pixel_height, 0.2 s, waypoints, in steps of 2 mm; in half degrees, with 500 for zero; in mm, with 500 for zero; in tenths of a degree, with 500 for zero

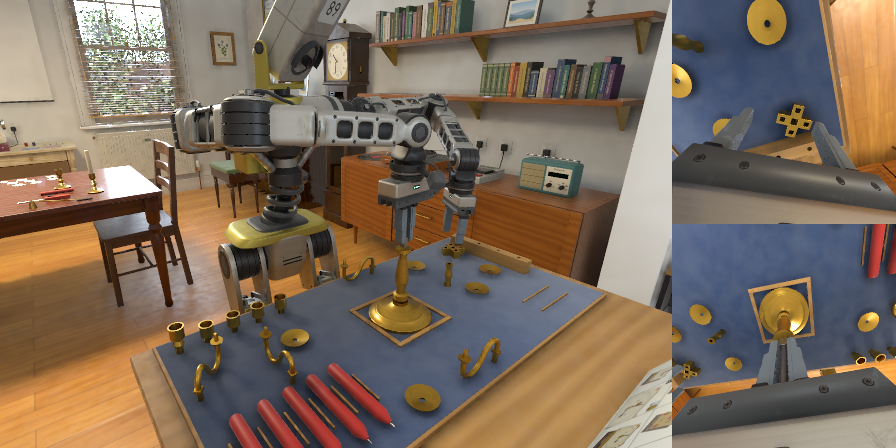R 135 295 723, 0 100 0, -77 0 -64, 11. L 326 407 1013, -7 100 -1, -10 1 100, 83. Base. Camera 1316, 0 35 94, 100 1 0

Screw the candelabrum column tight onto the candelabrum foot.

R404235510500559500490 L454233449501502492500 B500500500
